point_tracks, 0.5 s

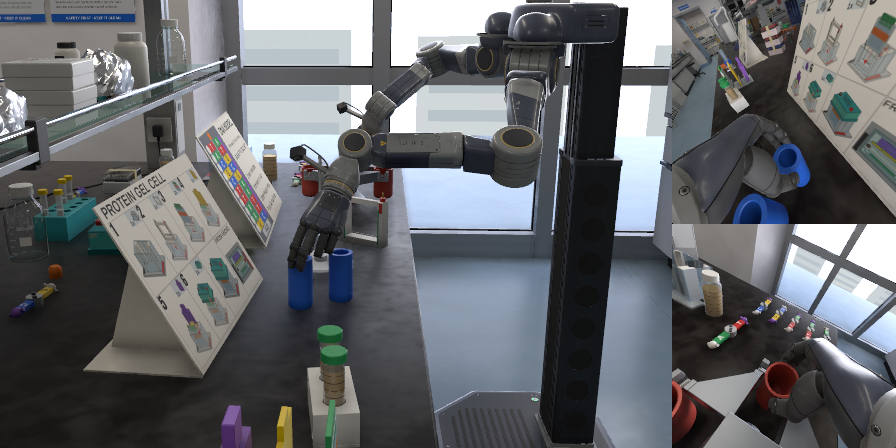R 47 -185 2261, -29 90 32, -3 -35 94, 48, tips 14 15 124, 24 78 125, 6 77 125, -10 43 56, -22 42 51. L -65 67 1388, -31 91 27, 21 -21 95, 39, tips 15 -17 124, 24 -71 126, 6 -71 125, -10 -40 65, -21 -39 58. Base. Camera 545, 0 -96 -28
0: (362.5, 124.6, 2.223)
1: (351.0, 165.0, 2.230)
2: (349.9, 159.0, 2.293)
3: (0.014, 0.015, 0.124)
4: (0.024, 0.078, 0.125)
5: (0.006, 0.077, 0.125)
6: (-0.010, 0.043, 0.056)
7: (-0.022, 0.042, 0.051)
10: (319.9, 199.5, 1.355)
11: (304.0, 254.8, 1.416)
12: (295.9, 263.0, 1.360)
13: (0.015, -0.017, 0.124)
14: (0.024, -0.071, 0.126)
15: (0.006, -0.071, 0.125)
16: (-0.010, -0.040, 0.065)
17: (-0.021, -0.039, 0.058)
base: (0.000, 0.000, 0.000)

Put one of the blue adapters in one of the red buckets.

0: (362.3, 124.2, 2.222)
1: (351.1, 165.3, 2.222)
2: (349.8, 158.1, 2.299)
3: (0.014, 0.006, 0.124)
4: (0.024, 0.088, 0.125)
5: (0.006, 0.087, 0.125)
6: (-0.010, 0.042, 0.058)
7: (-0.022, 0.041, 0.053)
10: (318.4, 169.4, 1.343)
11: (302.5, 227.0, 1.398)
12: (294.7, 232.1, 1.358)
13: (0.019, -0.053, 0.113)
14: (0.022, -0.052, 0.120)
15: (0.006, -0.056, 0.119)
16: (-0.010, -0.040, 0.059)
17: (-0.021, -0.039, 0.055)
